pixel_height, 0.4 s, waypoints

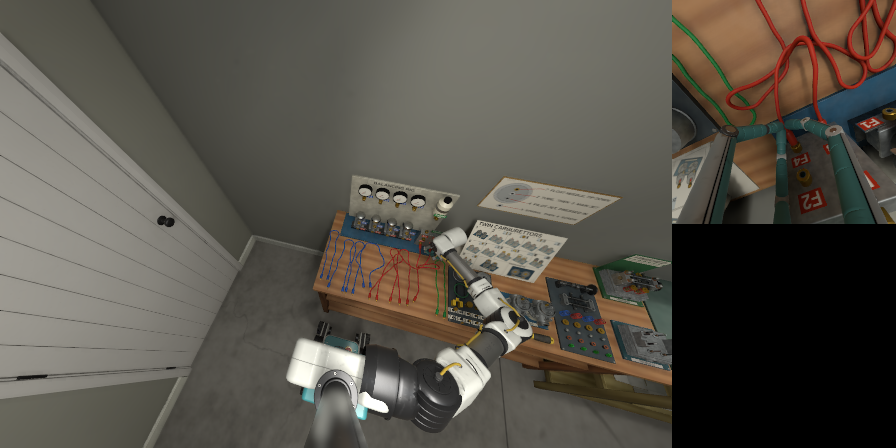R 513 1138 491, 5 98 19, -34 -16 93, 1, tips 0 -7 199, 9 3 201, -5 -2 199. Base. Camera 1184, 0 86 51, 100 1 0

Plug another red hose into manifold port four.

R430247053502500499546t500529487i461480478m533486481 B500500500
